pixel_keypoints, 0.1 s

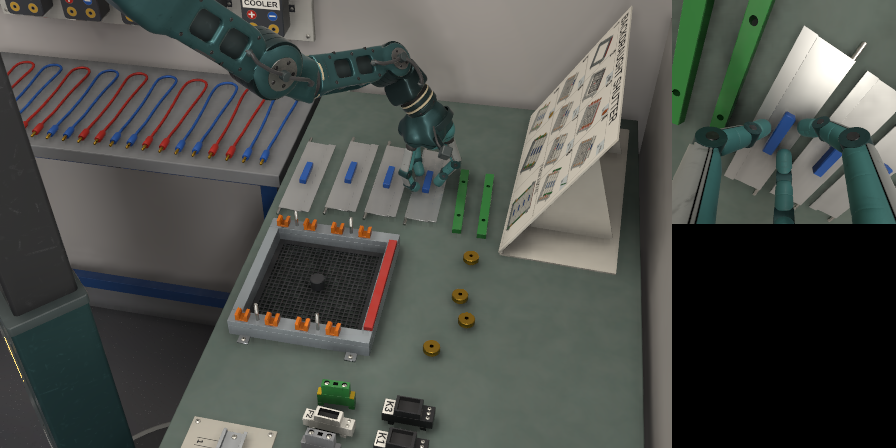R 163 -86 1612, 4 75 66, -97 -13 20, 34, tips 0 -25 152, 22 13 152, -22 12 152. Base. Camera 1022, -4 -75 -66

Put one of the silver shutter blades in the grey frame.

R589351501602434501571428501t500501500i499500500m501500500 B500500500
